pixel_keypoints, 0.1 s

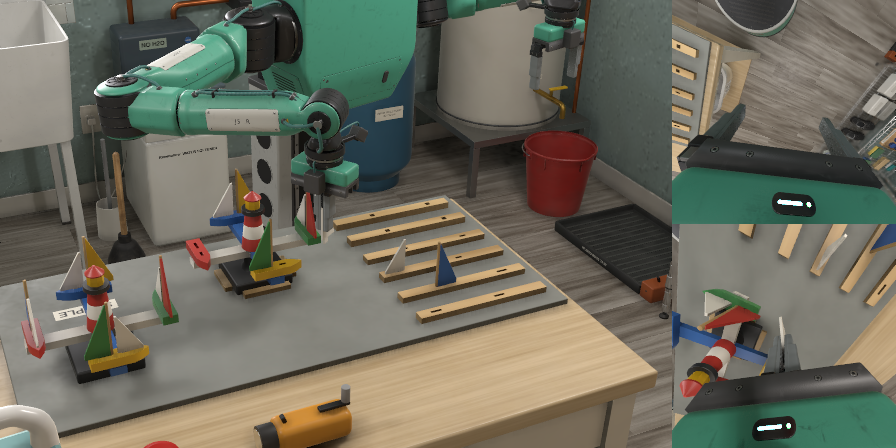R -20 -2 1755, -1 87 48, 86 25 -44, 3. L 465 -313 2111, -1 87 49, 78 -30 54, 110. Base. Camera 1833, 1 -88 -48

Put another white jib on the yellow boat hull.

R470410488466499488473505488 L721199500735270500695290500 B500500500
